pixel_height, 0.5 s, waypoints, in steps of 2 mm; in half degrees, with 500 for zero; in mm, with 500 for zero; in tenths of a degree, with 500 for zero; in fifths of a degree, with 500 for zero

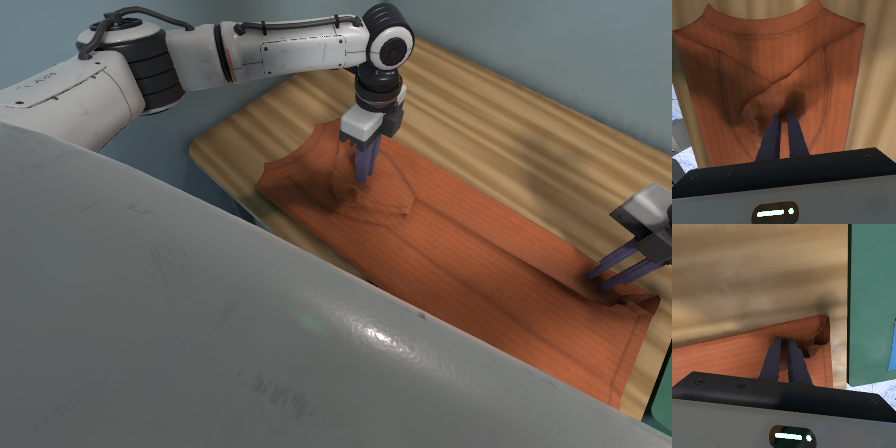R 437 493 182, 2 100 -5, 48 -5 -87, 13. L 56 492 402, -3 100 -4, 56 5 82, 13. Base. Head 29 60. Camera 1312, 0 87 50, 100 0 0

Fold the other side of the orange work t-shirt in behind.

R604282408500500500522 L361174409499500500523 B500500500
